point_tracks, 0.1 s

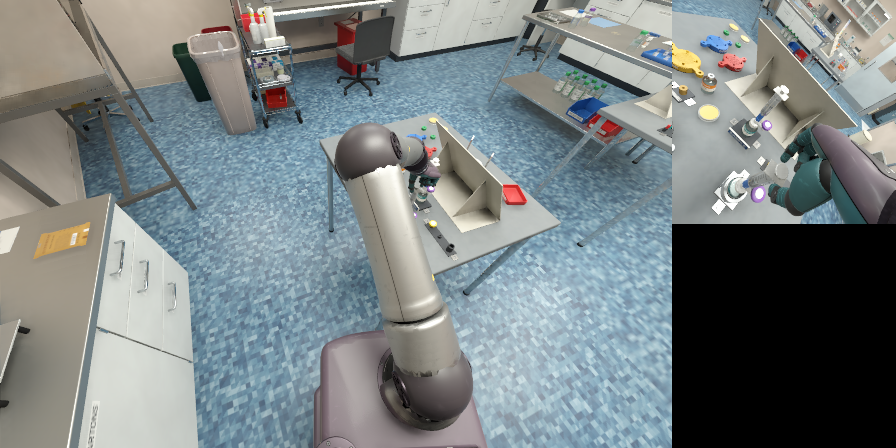R 286 -130 905, 0 61 80, 84 -43 34, 19, tips 15 23 124, 15 71 125, 7 43 71, -10 40 63, -22 40 56. Base. Camera 1748, 0 -59 -80
0: (426.0, 158.5, 0.809)
1: (412.2, 188.1, 0.898)
2: (420.2, 183.9, 0.911)
3: (0.015, 0.023, 0.124)
4: (0.015, 0.071, 0.125)
5: (0.007, 0.043, 0.071)
6: (-0.010, 0.040, 0.063)
7: (-0.022, 0.040, 0.056)
base: (0.000, 0.000, 0.000)

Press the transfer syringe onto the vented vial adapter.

0: (426.0, 158.5, 0.809)
1: (412.3, 188.1, 0.898)
2: (420.2, 183.9, 0.911)
4: (0.015, 0.070, 0.125)
5: (0.007, 0.043, 0.074)
6: (-0.010, 0.040, 0.065)
7: (-0.022, 0.040, 0.059)
